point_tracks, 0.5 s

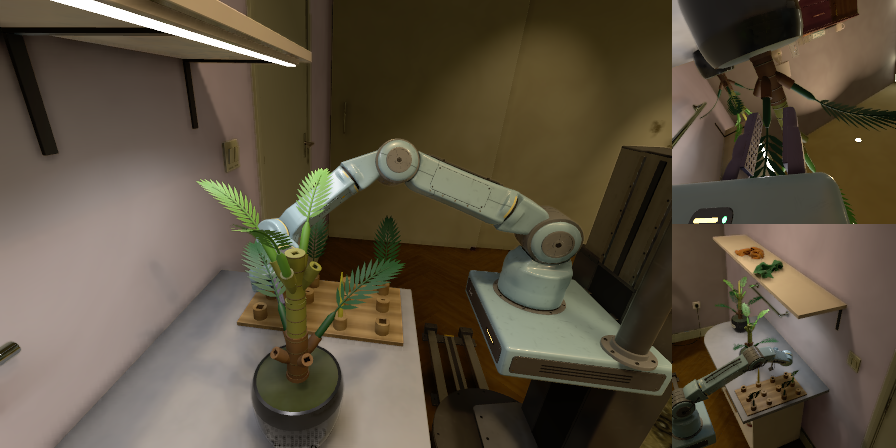R -75 139 600, 33 57 -75, 94 -21 26, 24. Base. Camera 1313, 3 -92 -38
0: (282.6, 255.2, 0.690)
1: (284.5, 299.1, 0.594)
2: (307.0, 292.9, 0.606)
base: (0.000, 0.000, 0.000)

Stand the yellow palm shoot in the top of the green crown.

0: (318.1, 216.3, 0.758)
1: (318.2, 259.4, 0.682)
2: (338.0, 255.2, 0.686)
